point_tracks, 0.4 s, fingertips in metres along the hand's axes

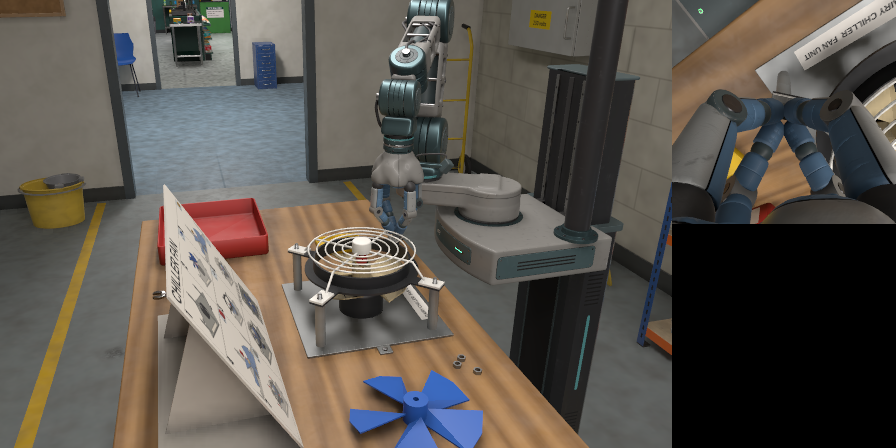R 124 1 1226, 1 92 38, -89 18 -42, 6, tips 0 -13 157, 13 0 158, 0 12 157, -13 0 158. Base. Camera 597, -1 -92 -38
0: (396.6, 168.1, 1.180)
1: (399.9, 222.3, 1.232)
2: (389.4, 224.6, 1.221)
3 thumb: (0.000, -0.013, 0.157)
4 index: (0.013, 0.000, 0.158)
5 middle: (0.000, 0.012, 0.157)
6 ring: (-0.013, 0.000, 0.158)
base: (0.000, 0.000, 0.000)

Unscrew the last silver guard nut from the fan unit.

0: (396.7, 168.1, 1.180)
1: (400.1, 224.4, 1.222)
2: (389.1, 222.6, 1.231)
3 thumb: (0.000, -0.012, 0.157)
4 index: (0.011, 0.000, 0.157)
5 middle: (0.000, 0.011, 0.157)
6 ring: (-0.011, 0.000, 0.158)
